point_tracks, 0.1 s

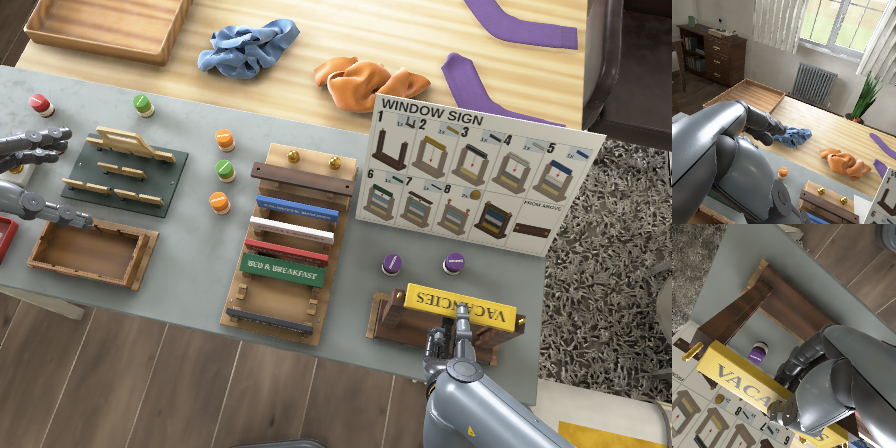R 200 149 805, 22 -85 48, -5 48 87, 11, tips 17 34 124, 25 62 125, 6 60 125, -13 41 66. L -312 -53 579, 68 -3 73, 42 83 -35, 96, tips 17 13 122, 29 -106 123, 6 -107 125, -18 -107 121. Base. Camera 1858, 0 -36 -93
0: (450.7, 390.0, 0.747)
1: (460.9, 312.0, 0.791)
2: (455.8, 318.1, 0.818)
3: (0.017, 0.034, 0.124)
4: (0.025, 0.062, 0.125)
5: (0.006, 0.060, 0.125)
6: (-0.013, 0.041, 0.066)
10: (-62.9, 173.8, 0.491)
11: (79.4, 218.9, 0.559)
12: (56.2, 139.2, 0.600)
13: (0.017, 0.013, 0.122)
14: (0.029, -0.106, 0.123)
15: (0.006, -0.107, 0.125)
16: (-0.018, -0.107, 0.121)
base: (0.000, 0.000, 0.000)

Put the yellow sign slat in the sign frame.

0: (450.6, 390.0, 0.747)
1: (460.8, 312.1, 0.792)
2: (455.9, 318.0, 0.817)
3: (0.017, 0.032, 0.124)
4: (0.024, 0.057, 0.125)
5: (0.006, 0.061, 0.124)
10: (-63.1, 173.8, 0.491)
11: (79.3, 219.0, 0.559)
12: (56.0, 139.2, 0.600)
